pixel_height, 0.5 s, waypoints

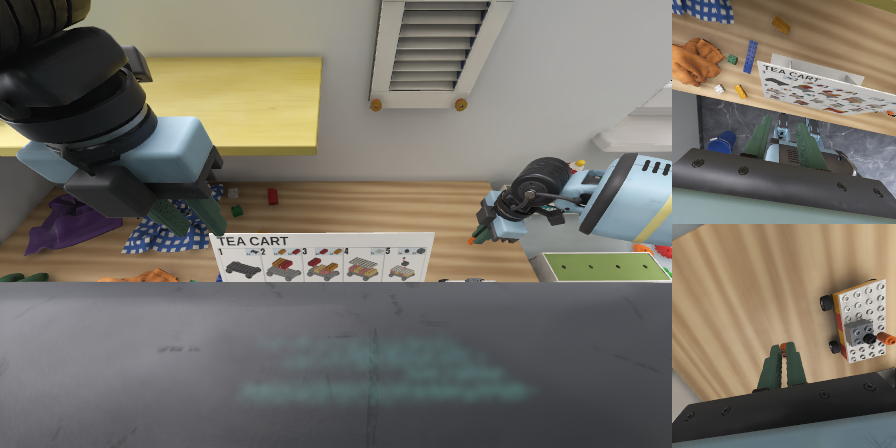R 375 512 292, 0 100 1, -10 1 -99, 8. L -162 221 143, 0 100 0, 100 0 0, 35. Base. Head 0 57. Camera 623, 0 84 55, 100 0 0

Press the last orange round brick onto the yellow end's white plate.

R507280140499491500492 L197223403 B500500500 E500499
